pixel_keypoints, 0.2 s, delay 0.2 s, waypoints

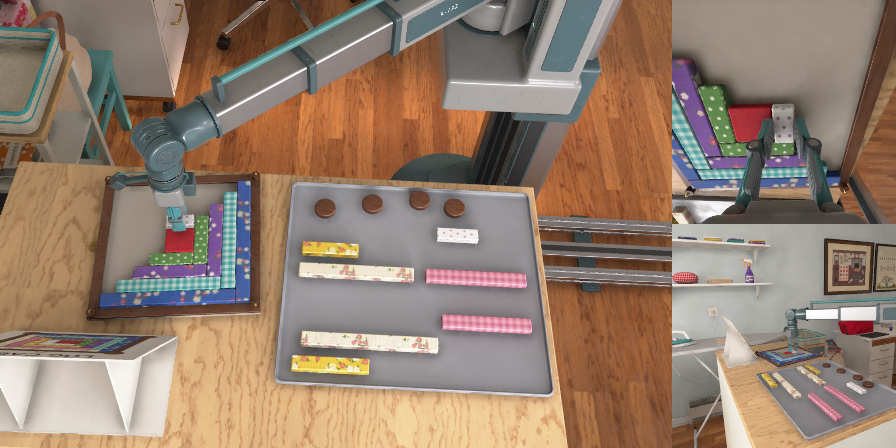R -311 -14 1401, -3 54 84, -6 -84 54, 27. Camera 1220, 3 -54 -84

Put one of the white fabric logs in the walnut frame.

R334436501343507499345471503
